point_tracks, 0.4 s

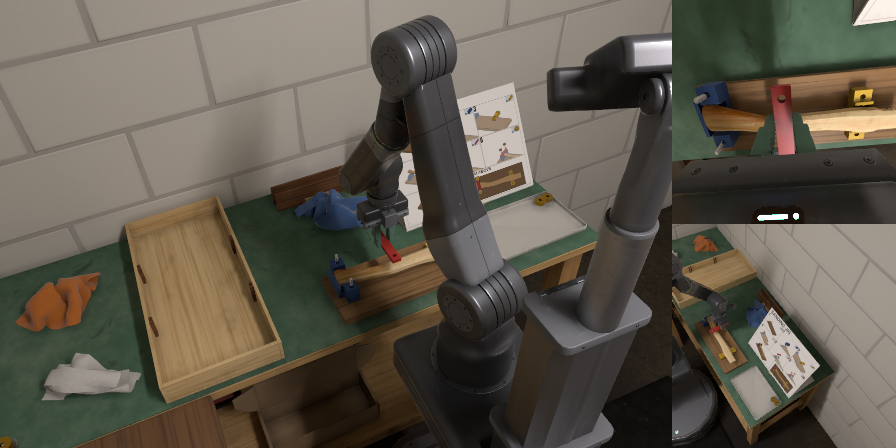R 114 38 1357, 8 74 66, 92 -31 24, 21. Base. Camera 1050, -7 -75 -66
0: (381.2, 200.3, 1.278)
1: (375.0, 241.5, 1.353)
2: (390.3, 236.0, 1.362)
base: (0.000, 0.000, 0.000)

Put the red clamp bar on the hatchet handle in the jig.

0: (366.8, 204.7, 1.267)
1: (364.7, 244.7, 1.344)
2: (372.4, 242.0, 1.349)
